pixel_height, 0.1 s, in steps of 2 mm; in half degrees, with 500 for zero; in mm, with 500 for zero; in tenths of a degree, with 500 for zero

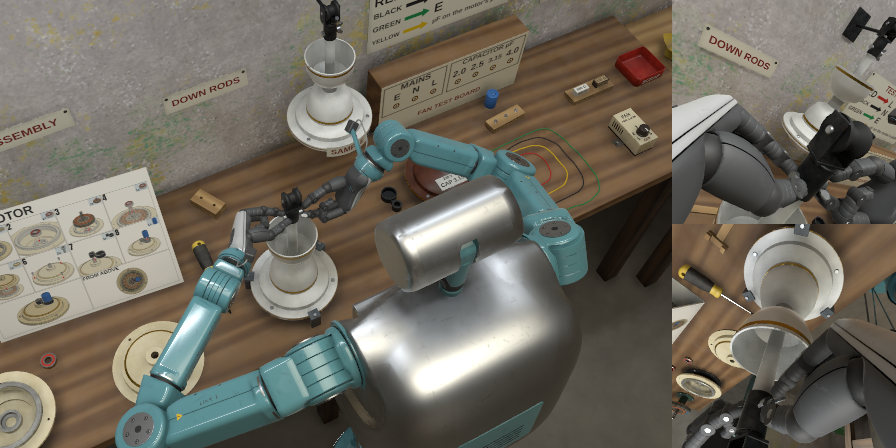R -44 1300 858, -89 -3 -46, 8 97 -21, 2, tips 15 34 124, 16 58 125, 7 44 70. L -94 1297 835, 82 30 49, 51 0 -86, 0, tips 15 -35 124, 16 -55 125, 7 -45 63. Base. Camera 2452, 1 84 53, 100 -1 0

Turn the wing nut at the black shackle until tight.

R307208576513501507501t500499501i500500500m500500502 L282217577500500500499t501487496i502512495 B500500500
